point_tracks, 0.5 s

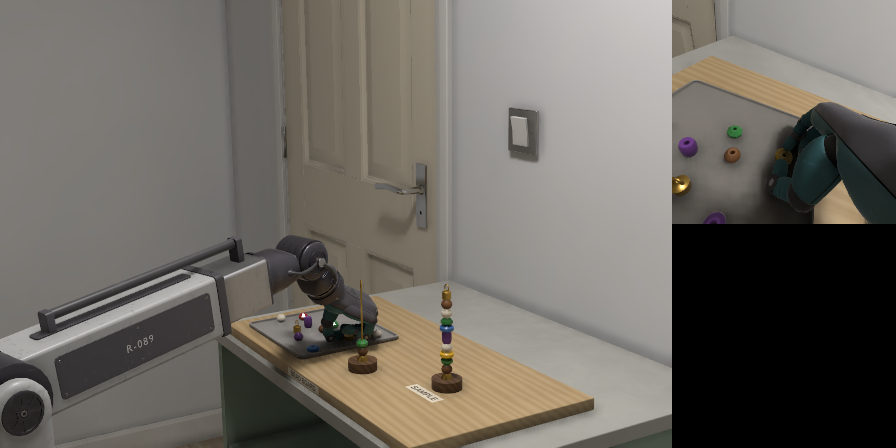R 21 205 1796, -10 85 52, 93 -11 36, 0, tips 18 32 105, 19 61 105, 7 33 81, -8 30 74, -17 31 64. Base. Camera 615, -3 -98 -22
0: (354.3, 283.3, 1.734)
1: (341.6, 339.5, 1.793)
2: (352.0, 337.8, 1.800)
3: (0.018, 0.032, 0.105)
4: (0.019, 0.061, 0.105)
5: (0.007, 0.033, 0.081)
6: (-0.008, 0.030, 0.074)
7: (-0.017, 0.031, 0.064)
base: (0.000, 0.000, 0.000)

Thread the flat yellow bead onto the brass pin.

0: (354.2, 280.8, 1.733)
1: (341.4, 337.2, 1.792)
2: (351.9, 335.5, 1.799)
3: (0.018, 0.035, 0.102)
4: (0.020, 0.056, 0.102)
5: (0.007, 0.032, 0.074)
6: (-0.008, 0.029, 0.067)
7: (-0.016, 0.030, 0.059)
